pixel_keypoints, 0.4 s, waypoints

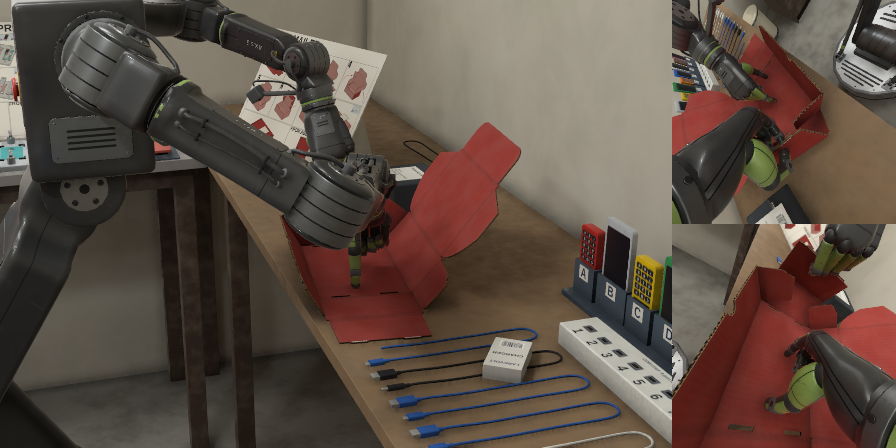R 34 74 1674, 0 93 36, 5 -36 93, 50, tips 15 2 124, 14 90 126, 6 44 73, -10 40 64, -22 39 59. L -10 -72 1818, 19 74 64, -18 -62 77, 0, tips 17 -36 106, 19 -50 108, 7 -45 63, -10 -43 56, -22 -42 51. Base. Camera 1471, -1 -94 -35

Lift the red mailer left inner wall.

R518477501518593499519565502t500498500i500504500m500500499r500500499l500500500 L480359500492433501494445499t500506500i500496500m500500500r500500500l501501501 B500500500
